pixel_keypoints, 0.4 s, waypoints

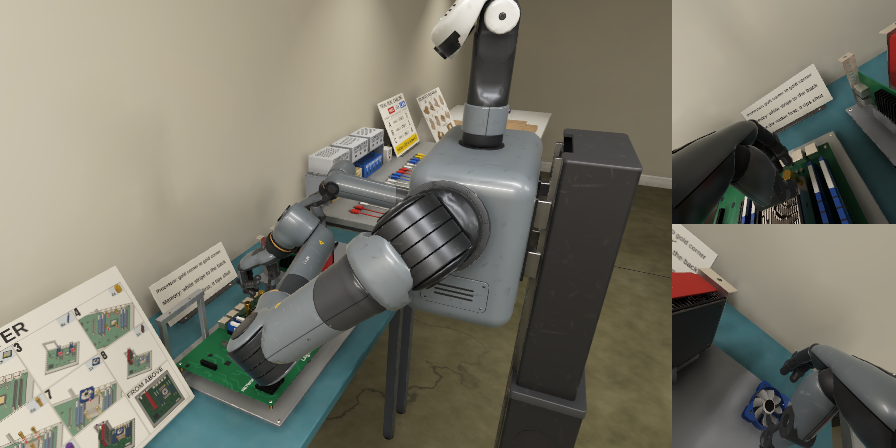R -83 16 1480, 0 91 42, -89 -19 41, 76, tips 17 0 123, 28 93 125, 6 93 125, -13 41 67. L -179 156 1121, 1 90 43, 97 9 -21, 19, tips 17 -29 124, 25 -64 124, 6 -64 125, -13 -40 66. Base. Camera 702, 0 -90 -43

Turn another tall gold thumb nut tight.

R472453500487511499459502501t500500501i500500500m500500500 L421529501434593510415597492t500500500i500500500m500500499r500500499 B500500500
